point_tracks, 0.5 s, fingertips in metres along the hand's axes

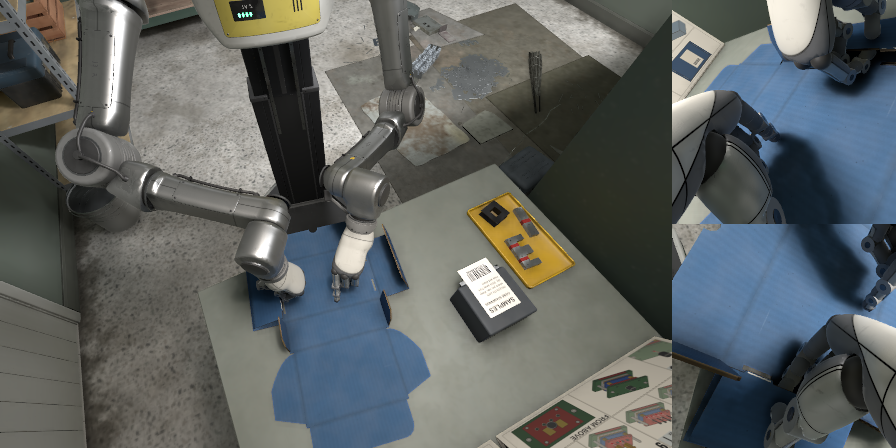R -150 152 788, -54 47 70, 84 24 49, 0, tips 18 38 122, 20 61 126, 7 48 67, -11 47 60. L 22 121 802, 3 52 86, 31 -82 48, 74, tips 9 11 132, 17 -112 134, 7 -47 80, -11 -44 71. Base. Camera 766, -3 -51 -86
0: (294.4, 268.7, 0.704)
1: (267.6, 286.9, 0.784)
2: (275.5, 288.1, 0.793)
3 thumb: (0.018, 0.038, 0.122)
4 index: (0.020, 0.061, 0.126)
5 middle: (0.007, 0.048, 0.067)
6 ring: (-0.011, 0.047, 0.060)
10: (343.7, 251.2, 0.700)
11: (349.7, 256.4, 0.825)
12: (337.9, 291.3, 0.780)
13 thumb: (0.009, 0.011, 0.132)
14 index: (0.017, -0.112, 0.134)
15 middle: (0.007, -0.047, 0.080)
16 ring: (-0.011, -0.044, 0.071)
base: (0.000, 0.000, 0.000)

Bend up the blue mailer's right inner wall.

0: (276.4, 262.7, 0.667)
1: (255.0, 283.2, 0.753)
2: (269.0, 284.4, 0.765)
3 thumb: (0.017, 0.030, 0.122)
4 index: (0.019, 0.071, 0.122)
5 middle: (0.007, 0.046, 0.076)
6 ring: (-0.011, 0.043, 0.068)
10: (345.2, 252.3, 0.707)
11: (349.9, 260.5, 0.829)
12: (340.0, 289.5, 0.790)
13 thumb: (0.010, 0.006, 0.133)
14 index: (0.016, -0.112, 0.135)
